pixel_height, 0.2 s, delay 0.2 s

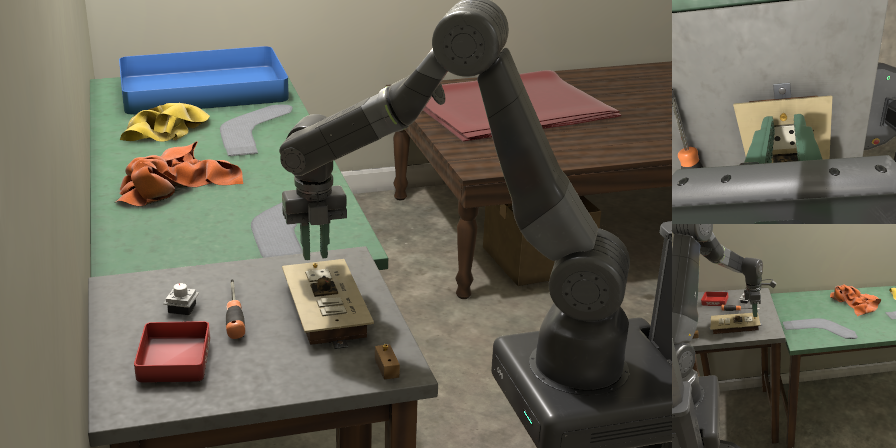R -47 890 1634, 0 100 0, 98 0 22, 22. Base. Camera 960, 0 45 89, 100 1 0

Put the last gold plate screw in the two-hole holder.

R314254064 B500500500
